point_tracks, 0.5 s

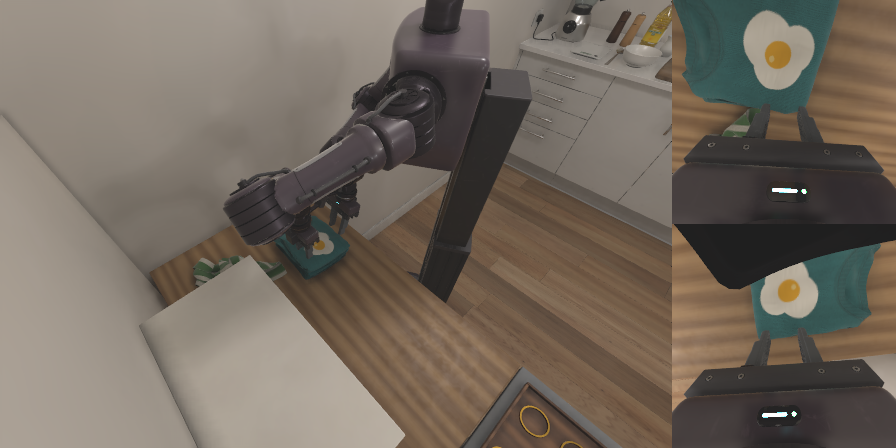R 4 8 1062, -18 76 62, -62 -58 53, 39. L -100 82 1008, 3 66 75, 68 54 -50, 39. Base. Camera 1725, -3 -66 -75
0: (343.2, 196.0, 0.987)
1: (341.7, 230.7, 1.046)
2: (330.7, 220.2, 1.078)
10: (299.1, 223.9, 0.917)
11: (309.3, 254.5, 0.993)
12: (297.4, 243.6, 1.022)
base: (0.000, 0.000, 0.000)

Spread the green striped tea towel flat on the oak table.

0: (342.7, 196.1, 0.987)
1: (341.3, 230.8, 1.046)
2: (330.3, 220.3, 1.078)
10: (291.7, 226.0, 0.916)
11: (302.1, 256.2, 0.993)
12: (291.5, 245.8, 1.021)
